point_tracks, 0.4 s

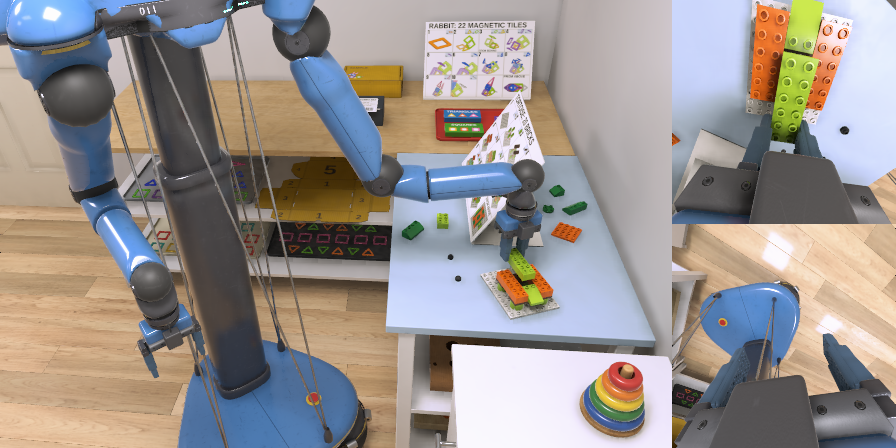R -340 288 1208, 5 80 60, -83 37 -42, 94. L 433 71 1385, 5 79 61, -97 19 -17, 31. Base. Camera 1756, -5 -80 -60
0: (163.2, 318.5, 1.136)
1: (201.0, 345.2, 1.232)
2: (150.5, 370.0, 1.185)
10: (518.7, 212.6, 1.312)
11: (502.0, 254.0, 1.380)
12: (520.9, 249.9, 1.389)
base: (0.000, 0.000, 0.000)

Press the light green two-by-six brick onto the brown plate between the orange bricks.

0: (163.2, 318.4, 1.136)
1: (201.0, 345.1, 1.232)
2: (150.5, 369.9, 1.185)
10: (515.3, 213.7, 1.312)
11: (507.4, 253.5, 1.384)
12: (515.0, 251.4, 1.387)
